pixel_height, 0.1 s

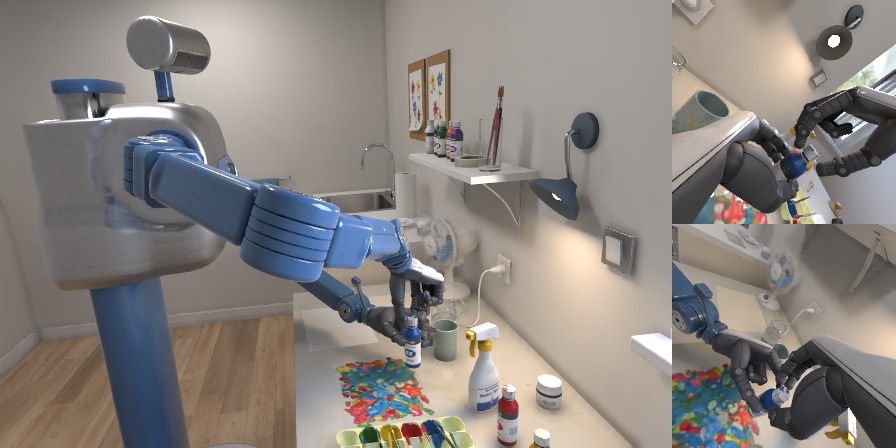R 159 544 1046, 0 100 -2, 67 2 75, 39, tips 22 36 176, 34 97 178, 9 97 177, -14 57 94, -30 56 85. L 158 608 1052, 7 3 -100, -100 -1 -7, 34, tips 22 -41 176, 33 -96 178, 8 -97 177, -14 -61 79, -31 -59 72. Camera 754, -2 26 97, 100 7 0

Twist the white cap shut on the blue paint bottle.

R411318210502476501501t500500500i500500500m500500500r500500500l500501499 L410338147500500500485t504464487i498522493m500516495r499500500l501500501
